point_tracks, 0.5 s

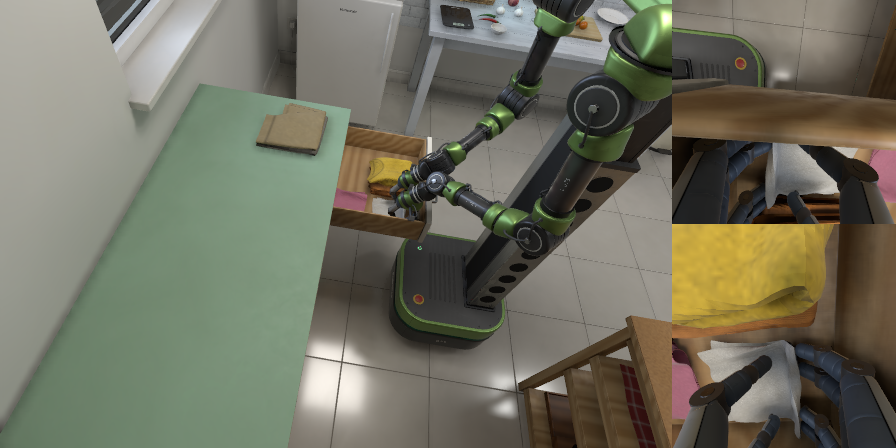R 252 -87 1504, -13 57 81, 98 19 2, 25, tips 0 -22 145, 12 21 147, -12 21 146. L 239 -14 1452, -13 56 82, -98 -19 -2, 26, tips 0 22 146, 12 -21 147, -12 -21 147. Base. Camera 1190, 9 -57 -82
0: (410.4, 179.2, 1.407)
1: (395.6, 198.8, 1.504)
2: (407.3, 201.1, 1.505)
3: (0.000, -0.022, 0.145)
4: (0.012, 0.021, 0.147)
5: (-0.012, 0.021, 0.146)
10: (409.5, 199.1, 1.354)
11: (394.2, 217.9, 1.452)
12: (406.4, 220.3, 1.453)
13: (0.000, 0.022, 0.146)
14: (0.012, -0.021, 0.147)
15: (-0.012, -0.021, 0.147)
base: (0.000, 0.000, 0.000)

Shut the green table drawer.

0: (409.8, 179.2, 1.407)
1: (393.7, 198.6, 1.504)
2: (408.0, 201.4, 1.505)
3: (0.000, -0.026, 0.145)
4: (0.012, 0.026, 0.147)
5: (-0.012, 0.025, 0.146)
10: (408.7, 198.9, 1.354)
11: (392.1, 217.5, 1.451)
12: (407.1, 220.4, 1.453)
13: (0.000, 0.028, 0.146)
14: (0.012, -0.026, 0.147)
15: (-0.012, -0.026, 0.147)
